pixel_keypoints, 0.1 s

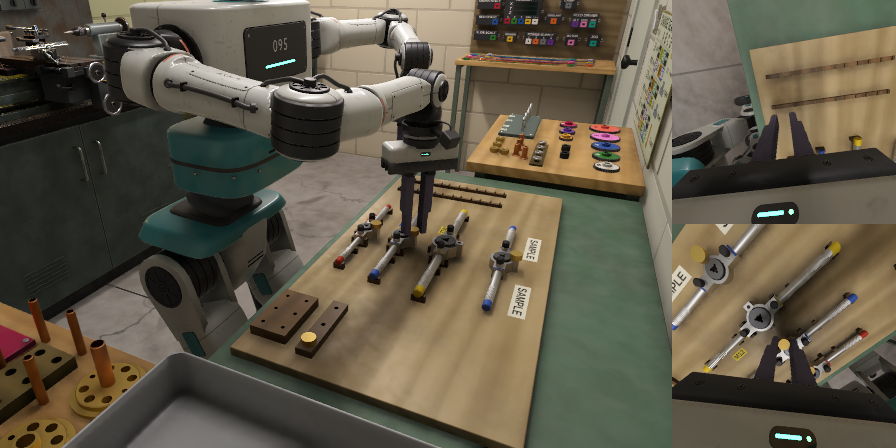R 149 5 932, 0 90 44, -97 11 -22, 20. L 172 -130 1171, 0 90 45, 90 19 -39, 21. Base. Camera 483, 0 -90 -45

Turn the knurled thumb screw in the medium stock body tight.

R581414500582503493571501507 B500500500
